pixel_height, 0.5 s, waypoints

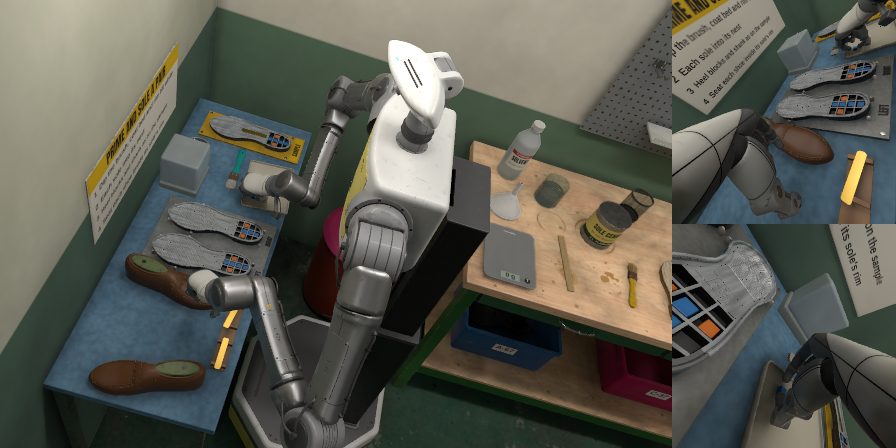R 76 1433 1228, 8 91 41, -95 -5 30, 7, tips 17 34 122, 18 68 124, 7 47 79, -11 43 71. L -17 1335 776, 1 100 0, 63 -1 -77, 45, tips 12 -9 132, 16 -93 134, 7 -47 80, -11 -43 71. Base. Camera 1439, 18 76 62, 97 -24 0

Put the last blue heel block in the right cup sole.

R254191026484500503494t501504499i501496499m499500500r500500499 L205300103t500500500i500500500m500500500r500500500 B500500500
